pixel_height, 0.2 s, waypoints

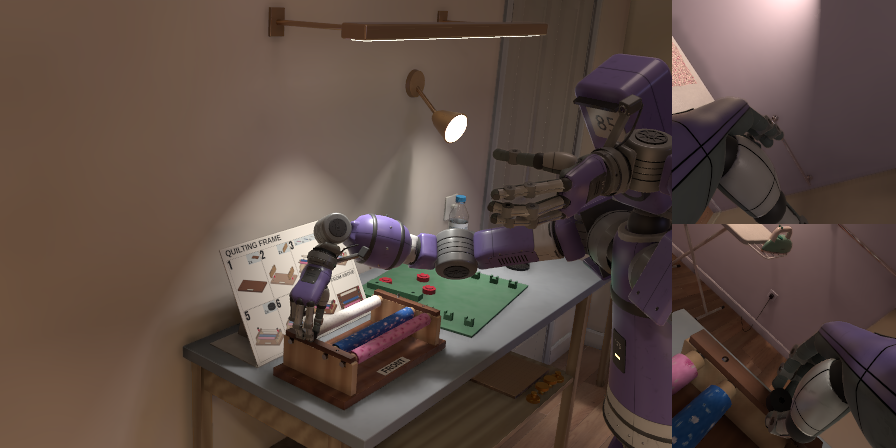R -21 683 1394, 0 100 -1, -46 -1 -89, 22, tips 15 28 124, 23 65 125, 6 65 125, -10 40 66. L 223 216 914, -98 1 20, 19 -28 94, 96, tips 15 12 123, 21 -106 124, 4 -106 125, -13 -107 122. Base. Camera 805, 1 30 95, 100 -4 0

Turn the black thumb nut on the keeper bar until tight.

R311331122500517500497t500505499i500499500m500499500r500500499 L501174590500500500500 B500500500
